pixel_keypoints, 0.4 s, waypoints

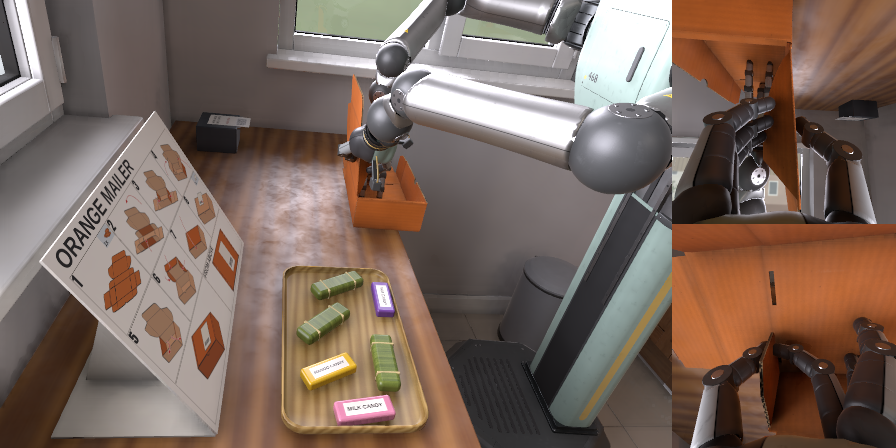R 82 -124 1212, -14 79 60, 7 61 -79, 0, tips 0 -21 143, 23 82 143, 0 -7 140, -23 81 143. L 57 -142 976, -14 14 98, -99 -8 -13, 22, tips 0 20 144, 23 -19 146, 0 -20 146, -23 -28 146. Base. Camera 1336, 12 -85 -52

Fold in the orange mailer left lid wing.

R538374502530431504531437505t500521491i500496502m500476481r500497501 L536374501520400502530401499t500495499i500505500m500506499r500507499 B500500500
